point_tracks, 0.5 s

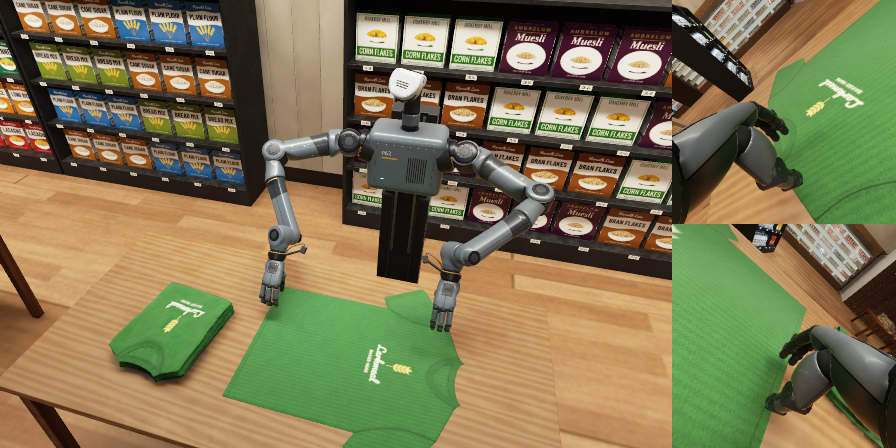R -211 259 1642, -1 80 59, -28 57 -77, 60, tips 17 9 124, 27 85 125, 6 85 125, -16 86 121. L 331 306 1475, 0 80 60, 28 -57 77, 60, tips 17 -9 124, 27 -85 125, 6 -85 125, -16 -85 121. Base. Camera 1253, 0 -80 -60
0: (274.2, 270.0, 1.571)
1: (280.7, 287.1, 1.673)
2: (272.4, 302.4, 1.611)
3: (0.017, 0.009, 0.124)
4: (0.027, 0.085, 0.125)
5: (0.006, 0.085, 0.125)
6: (-0.016, 0.086, 0.121)
10: (441.6, 290.6, 1.403)
11: (437.8, 308.1, 1.505)
12: (435.2, 326.0, 1.444)
13: (0.017, -0.009, 0.124)
14: (0.027, -0.085, 0.125)
15: (0.006, -0.085, 0.125)
16: (-0.016, -0.085, 0.121)
base: (0.000, 0.000, 0.000)

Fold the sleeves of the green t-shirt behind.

0: (274.4, 273.2, 1.579)
1: (281.0, 290.0, 1.681)
2: (272.5, 305.3, 1.619)
3: (0.017, 0.008, 0.124)
4: (0.027, 0.085, 0.124)
6: (-0.016, 0.085, 0.121)
10: (447.2, 304.9, 1.438)
11: (443.2, 321.0, 1.540)
12: (440.7, 339.1, 1.479)
13: (0.017, -0.008, 0.124)
16: (-0.016, -0.086, 0.121)
